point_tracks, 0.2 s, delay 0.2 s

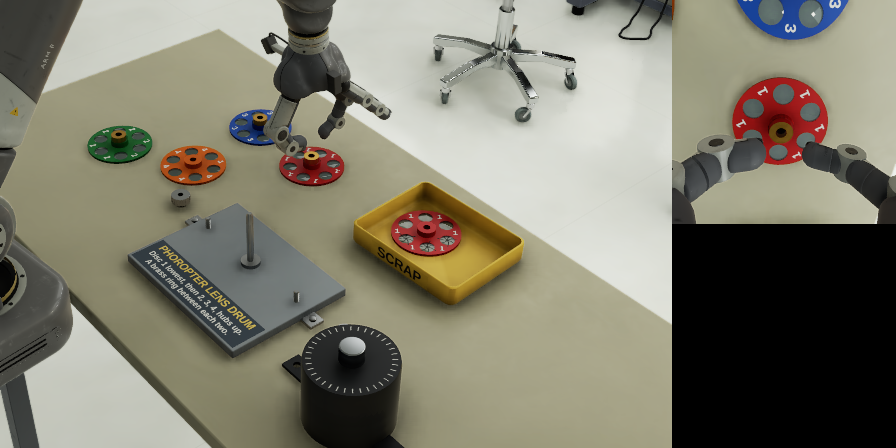R -37 -131 1759, 2 76 65, 76 -43 49, 28, tips 0 -27 158, 30 125 157, 0 25 160, -30 125 157. Camera 1043, 3 -78 -62
0: (309.1, 75.2, 1.681)
1: (299.6, 146.0, 1.747)
2: (323.2, 133.8, 1.771)
3: (0.000, -0.027, 0.158)
4: (0.030, 0.125, 0.157)
5: (0.000, 0.025, 0.160)
6: (-0.030, 0.125, 0.157)

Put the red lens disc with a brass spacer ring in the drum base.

0: (309.0, 78.1, 1.685)
1: (299.4, 148.7, 1.751)
2: (323.0, 136.4, 1.775)
3: (0.000, -0.026, 0.158)
4: (0.030, 0.124, 0.157)
5: (0.000, 0.024, 0.160)
